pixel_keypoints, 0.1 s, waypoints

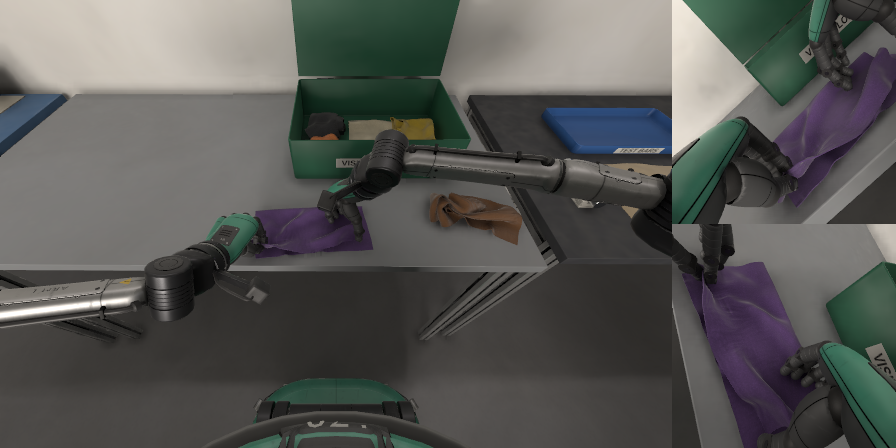R 20 5 554, 13 71 69, -63 -48 61, 71, tips 15 5 125, 21 90 126, 4 94 125, -13 90 122, -27 90 109. L -158 42 533, 6 29 95, -20 94 -28, 0, tips 16 -41 125, 21 -52 126, 4 -49 126, -13 -47 122, -28 -49 110. Base. Head 0 46. Camera 474, 0 -59 -81

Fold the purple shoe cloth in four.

R497431520519514509495489506t500502499i500496500m500489500r500495500l500495501 L399505498422537497426520500t501483494i499511496m500505497l500500500 B500499500 E500497
